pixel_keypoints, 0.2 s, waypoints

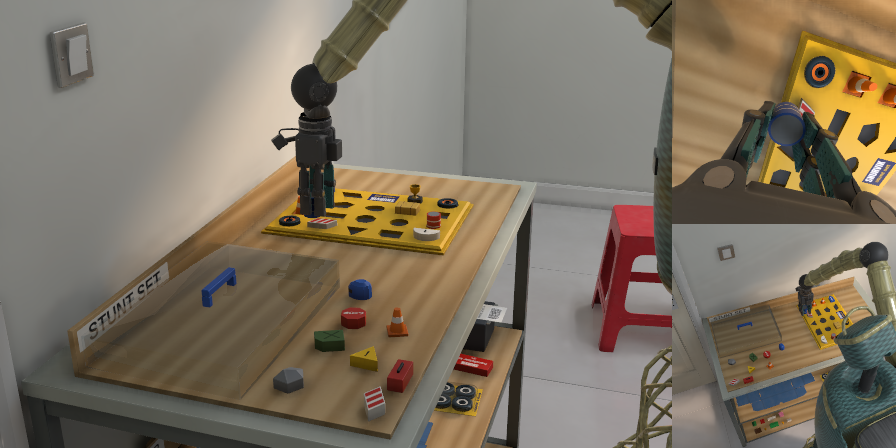R -37 -43 1745, 2 93 38, 35 -36 86, 35. Camera 1512, -3 -92 -38

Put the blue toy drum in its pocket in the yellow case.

R510375507507467509515455505
